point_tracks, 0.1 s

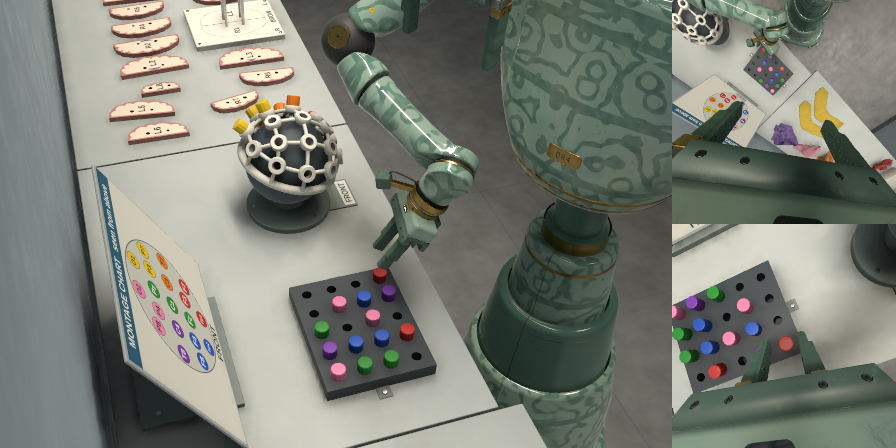R 83 52 1503, -51 66 55, -13 -69 72, 37. L 138 -225 1038, -2 73 69, 74 47 -48, 110. Base. Camera 1959, 2 -73 -69
0: (420.4, 206.5, 1.438)
1: (384.7, 263.7, 1.483)
2: (379.4, 241.0, 1.523)
10: (460.1, -54.4, 0.956)
11: (492.2, 59.1, 1.007)
12: (406.6, 19.9, 1.069)
base: (0.000, 0.000, 0.000)

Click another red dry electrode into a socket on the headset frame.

0: (420.0, 212.7, 1.445)
1: (384.7, 269.6, 1.490)
2: (379.4, 246.9, 1.531)
10: (460.1, -55.0, 0.957)
11: (492.1, 58.5, 1.008)
12: (406.7, 19.3, 1.070)
